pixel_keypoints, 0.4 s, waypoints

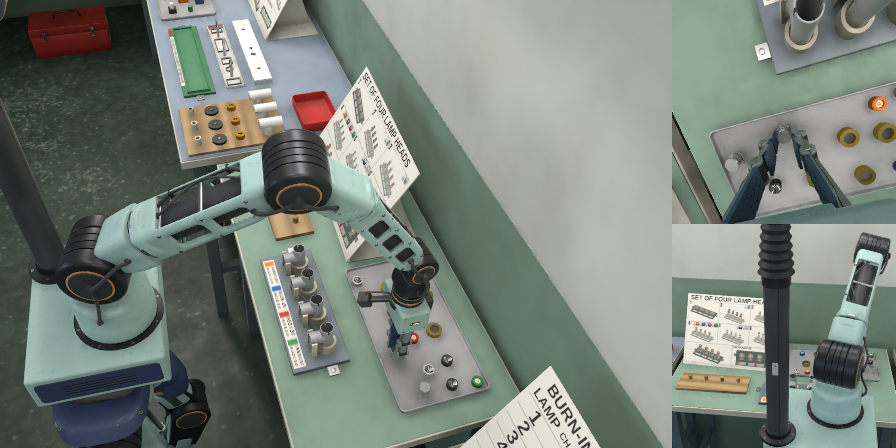R 128 258 1326, -5 68 73, -29 -71 64, 23. Base. Camera 1182, 4 -68 -73

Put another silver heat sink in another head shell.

R558608482554669486549650481
